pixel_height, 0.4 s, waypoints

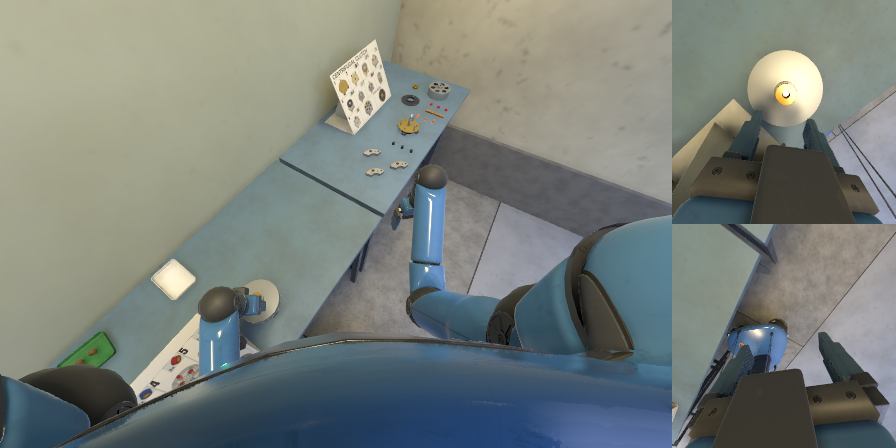R 246 716 424, 0 100 0, 99 0 17, 94. L -250 751 158, -3 98 19, 100 2 7, 60. Base. Camera 895, 0 86 51, 100 0 0

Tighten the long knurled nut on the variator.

R408222179 L250311147509492499500 B500500500
